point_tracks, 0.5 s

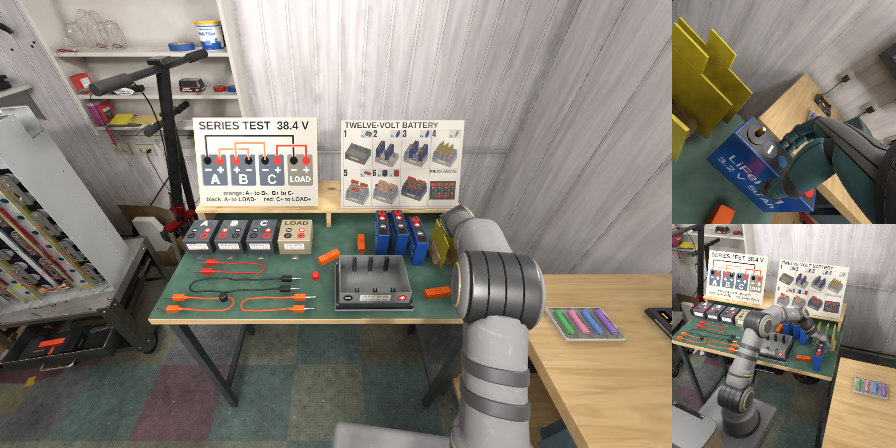R 383 130 753, 0 76 65, 100 1 -1, 47, tips 13 8 105, 18 66 105, 4 68 105. Base. Camera 689, 0 -76 -65
0: (489.5, 238.8, 0.675)
1: (461.3, 270.0, 0.754)
2: (485.5, 270.3, 0.753)
3: (0.013, 0.008, 0.105)
4: (0.018, 0.066, 0.105)
5: (0.004, 0.068, 0.105)
base: (0.000, 0.000, 0.000)

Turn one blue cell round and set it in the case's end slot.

0: (488.7, 240.7, 0.680)
1: (463.3, 271.5, 0.758)
2: (482.1, 271.7, 0.758)
3: (0.013, 0.016, 0.105)
4: (0.018, 0.058, 0.105)
5: (0.004, 0.059, 0.105)
